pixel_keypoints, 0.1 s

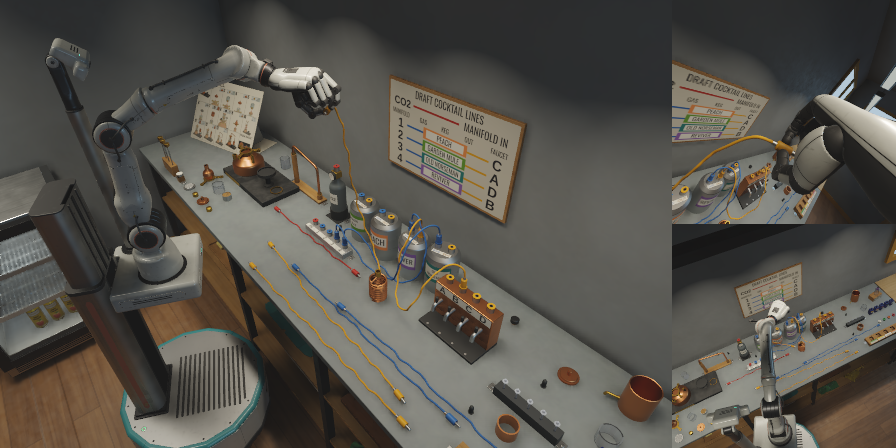R -20 -330 1350, 56 71 43, 80 -32 -50, 1, tips 25 50 154, 26 82 156, 9 64 89, -15 62 80, -31 59 72. Base. Camera 2029, -6 -79 -61

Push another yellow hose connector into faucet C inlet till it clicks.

R472273472497324470500320473t503522490i505478486m500500500r500500500l501500500 B500500500
